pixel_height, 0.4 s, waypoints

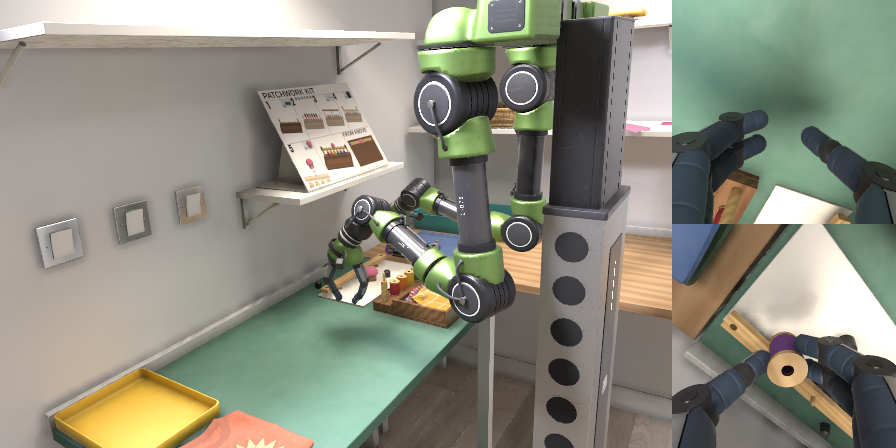R 150 575 1716, -25 95 18, 24 25 -94, 19, tips 0 -18 145, 12 16 146, -12 20 147. L -5 557 1272, -1 100 0, -96 -1 27, 27, tips 0 23 146, 12 -21 147, -12 -22 147. Base. Camera 670, -2 28 96, 100 6 0

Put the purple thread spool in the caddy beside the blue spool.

R420246106480468467486t500513495i500491497m500488496 L346295113500500500501t500500500i500500500m500500500 B500500500
